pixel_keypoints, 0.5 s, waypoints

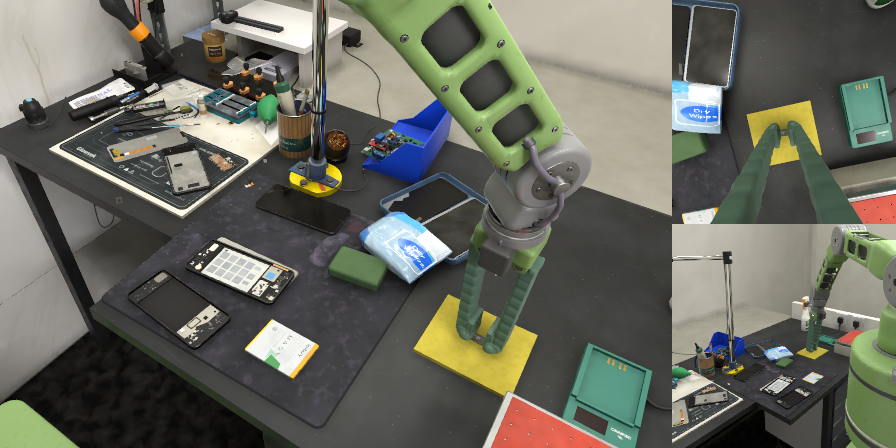R 206 148 737, 5 67 74, 79 42 -44, 15. Camera 1387, 2 -74 -67

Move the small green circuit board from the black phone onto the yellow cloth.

R658583503629645506660670498
